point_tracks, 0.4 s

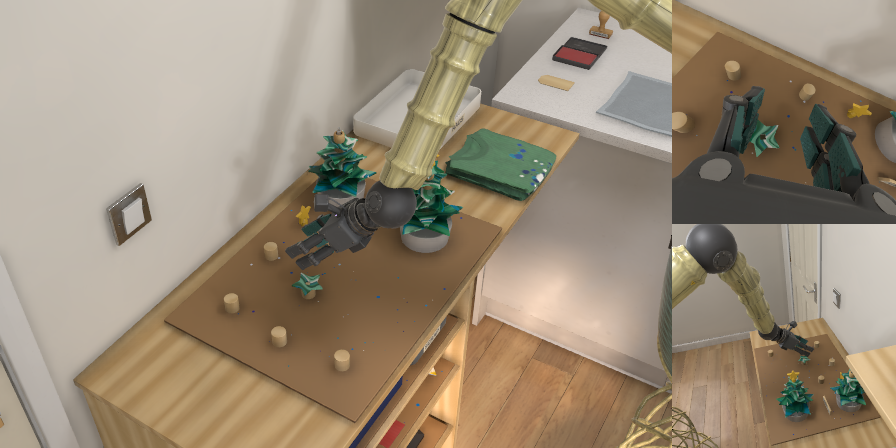R -54 41 1531, -64 33 70, 43 -60 68, 56. Camera 1151, -3 -76 -65
0: (347.7, 223.5, 1.448)
1: (297.7, 256.9, 1.506)
2: (315.7, 232.2, 1.557)

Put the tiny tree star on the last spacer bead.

0: (341.1, 244.7, 1.461)
1: (290.9, 275.5, 1.519)
2: (309.6, 250.8, 1.570)
